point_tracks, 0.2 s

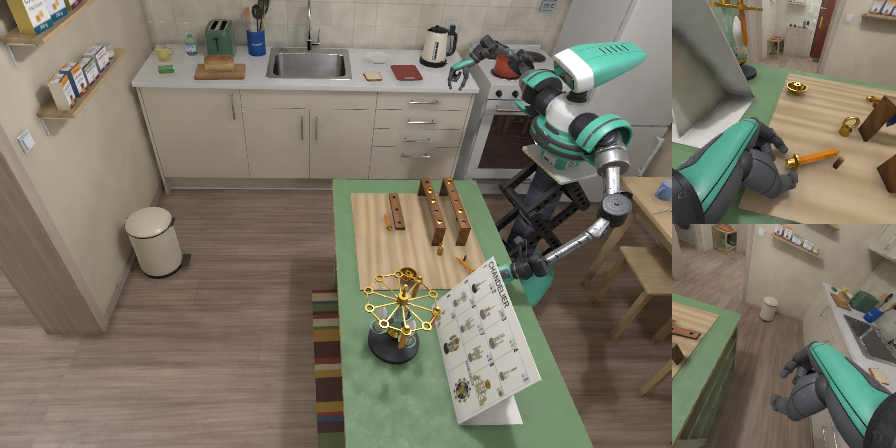R 554 -634 2042, -9 88 47, -98 -17 14, 16, tips 15 25 125, 15 68 125, 6 44 74, -10 40 66, -21 38 59. L 534 188 1662, -35 14 93, 87 -31 38, 19, tips 15 -23 125, 16 -70 126, 7 -43 74, -10 -40 66, -22 -39 59. Base. Camera 1278, 4 -73 -68
0: (460.4, 58.7, 1.985)
1: (458.6, 86.5, 2.039)
2: (450.8, 85.5, 2.044)
3: (0.015, 0.025, 0.125)
4: (0.015, 0.068, 0.125)
5: (0.006, 0.044, 0.074)
6: (-0.010, 0.040, 0.066)
7: (-0.021, 0.038, 0.059)
10: (498.7, 271.8, 1.551)
11: (480.5, 271.1, 1.670)
12: (472.8, 274.7, 1.655)
13: (0.015, -0.023, 0.125)
14: (0.016, -0.070, 0.126)
15: (0.007, -0.043, 0.074)
16: (-0.010, -0.040, 0.066)
17: (-0.022, -0.039, 0.059)
base: (0.000, 0.000, 0.000)

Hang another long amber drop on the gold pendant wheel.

5: (0.006, 0.043, 0.074)
10: (496.5, 271.9, 1.562)
11: (478.5, 271.2, 1.680)
12: (470.9, 274.8, 1.666)
14: (0.015, -0.070, 0.126)
15: (0.007, -0.043, 0.073)
17: (-0.021, -0.039, 0.060)
